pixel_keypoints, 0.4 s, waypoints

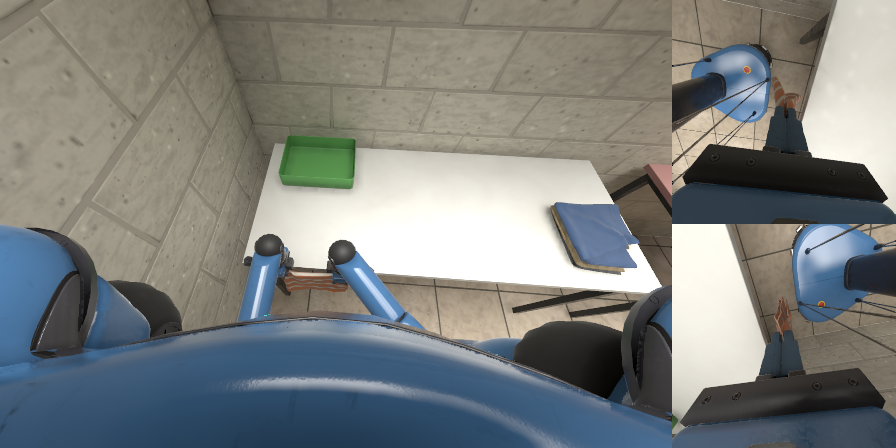R 17 189 841, 0 48 88, -9 87 -48, 5. L -186 173 849, 0 48 88, 9 -87 48, 4. Base. Head 5 62. Camera 944, 0 -47 -88

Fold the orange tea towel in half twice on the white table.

R504560537504571535503585528 L443553536450568528449572534 B500500500
